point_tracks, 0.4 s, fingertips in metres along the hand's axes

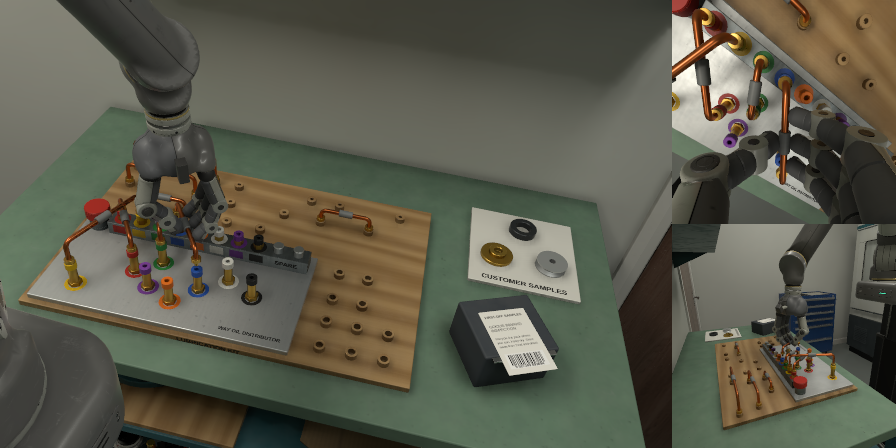R -238 -7 945, -5 74 67, 92 -23 33, 8, tips 0 -16 176, 30 13 178, 0 16 178, -30 13 178. Base. Camera 758, 9 -75 -65
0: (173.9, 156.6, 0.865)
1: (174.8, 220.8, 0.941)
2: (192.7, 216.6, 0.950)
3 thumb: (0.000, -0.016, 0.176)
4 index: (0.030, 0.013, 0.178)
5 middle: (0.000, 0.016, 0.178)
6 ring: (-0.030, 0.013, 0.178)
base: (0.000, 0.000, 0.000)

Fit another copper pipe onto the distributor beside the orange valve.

0: (172.1, 161.6, 0.869)
1: (177.2, 223.9, 0.948)
2: (189.8, 220.9, 0.954)
3 thumb: (0.000, -0.007, 0.172)
4 index: (0.030, 0.009, 0.177)
5 middle: (0.000, 0.010, 0.176)
6 ring: (-0.030, 0.010, 0.177)
